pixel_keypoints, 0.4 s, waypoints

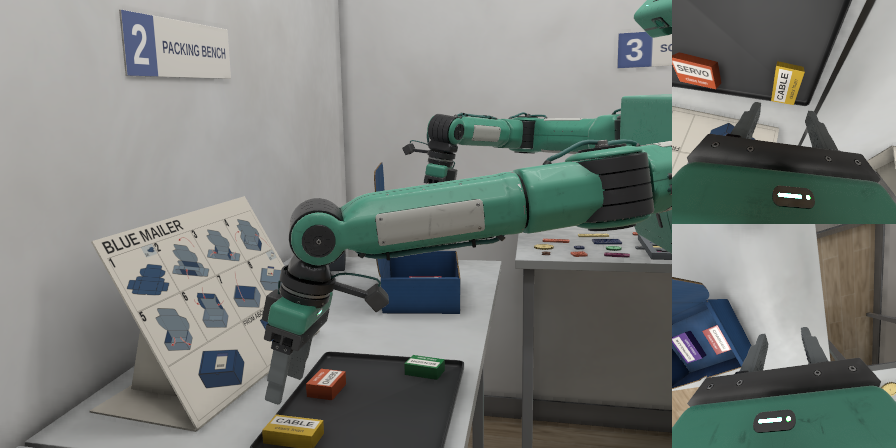R 246 -35 1728, -14 97 21, 33 -16 93, 50. L -66 205 885, -21 94 26, -30 19 -93, 67. Base. Camera 449, -4 -98 -19

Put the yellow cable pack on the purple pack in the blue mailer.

L478678512448821513472776511 B500500500
